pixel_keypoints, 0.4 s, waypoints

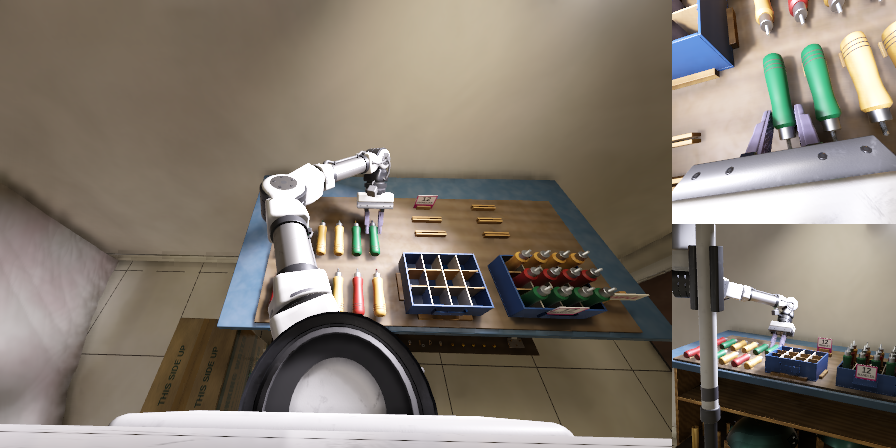R 122 19 767, -1 98 22, -100 -2 3, 30. Base. Camera 1452, 0 -61 -79

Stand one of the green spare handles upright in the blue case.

R549441388554501400542499421 B500500500
